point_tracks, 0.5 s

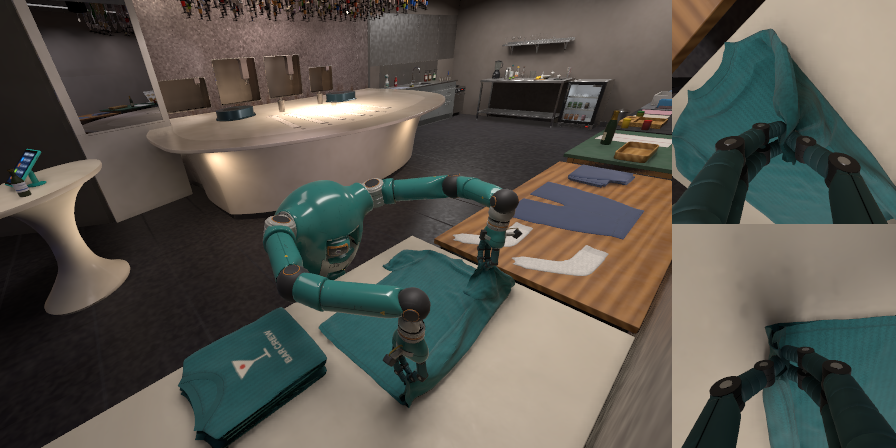R 180 377 757, 7 88 48, -66 -32 68, 0, tips 0 -7 145, 12 5 147, -12 4 147. L 497 132 1008, 3 85 53, -2 53 -85, 0, tips 0 10 146, 12 -6 147, -12 -5 148. Base. Camera 788, -6 -87 -48
0: (409.4, 340.7, 0.700)
1: (410.4, 376.6, 0.750)
2: (403.9, 371.3, 0.764)
3: (0.000, -0.007, 0.145)
4: (0.012, 0.005, 0.147)
5: (-0.012, 0.004, 0.147)
10: (493.6, 232.8, 0.945)
11: (485.9, 264.7, 1.000)
12: (483.5, 260.9, 1.017)
13: (0.000, 0.010, 0.146)
14: (0.012, -0.006, 0.147)
15: (-0.012, -0.005, 0.148)
base: (0.000, 0.000, 0.000)

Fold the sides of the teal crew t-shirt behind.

0: (402.0, 337.7, 0.718)
1: (401.3, 371.5, 0.773)
2: (395.0, 366.2, 0.786)
3: (0.000, 0.020, 0.128)
4: (0.012, -0.018, 0.134)
5: (-0.012, -0.018, 0.134)
10: (478.0, 232.1, 0.996)
11: (470.3, 262.2, 1.053)
12: (468.9, 258.5, 1.069)
13: (0.000, -0.020, 0.128)
14: (0.012, 0.016, 0.135)
15: (-0.012, 0.019, 0.134)
